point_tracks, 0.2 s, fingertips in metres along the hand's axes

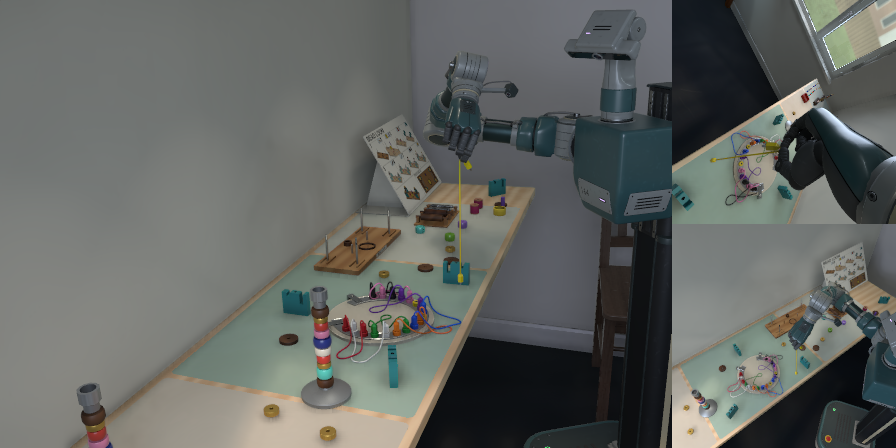R 274 -135 1492, -20 93 31, -3 31 -95, 0, tips 18 40 107, 19 50 108, 7 46 62, -10 44 56, -22 42 51. Base. Camera 699, -6 -95 -32
0: (473.8, 108.4, 1.455)
1: (458.5, 160.8, 1.501)
2: (459.9, 162.9, 1.482)
3 thumb: (0.018, 0.040, 0.107)
4 index: (0.019, 0.050, 0.108)
5 middle: (0.007, 0.046, 0.062)
6 ring: (-0.010, 0.044, 0.056)
7 little: (-0.022, 0.042, 0.051)
base: (0.000, 0.000, 0.000)

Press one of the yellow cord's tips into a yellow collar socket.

0: (473.7, 108.3, 1.455)
1: (458.4, 160.7, 1.501)
2: (459.8, 162.7, 1.482)
3 thumb: (0.020, 0.053, 0.099)
4 index: (0.022, 0.038, 0.099)
